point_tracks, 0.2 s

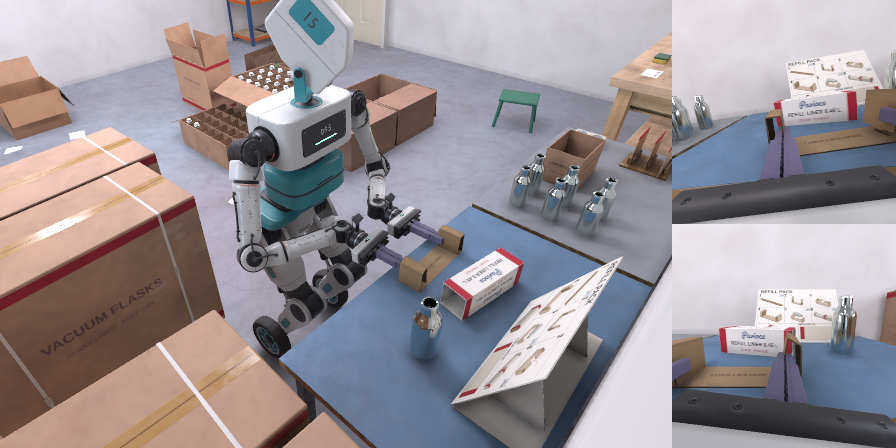R 212 126 1334, 74 40 -54, -66 58 -48, 2. L 335 48 1447, 75 39 -54, -67 48 -57, 2. Base. Camera 968, -2 -79 -61
0: (374.9, 248.6, 1.399)
1: (409.2, 263.6, 1.340)
2: (404.9, 268.2, 1.329)
10: (408.5, 223.4, 1.512)
11: (438.0, 239.8, 1.441)
12: (441.6, 236.5, 1.453)
base: (0.000, 0.000, 0.000)

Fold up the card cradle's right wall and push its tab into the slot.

0: (374.8, 249.4, 1.400)
1: (409.0, 265.0, 1.341)
2: (405.0, 268.7, 1.330)
10: (408.5, 223.6, 1.513)
11: (438.1, 240.1, 1.443)
12: (441.4, 237.0, 1.454)
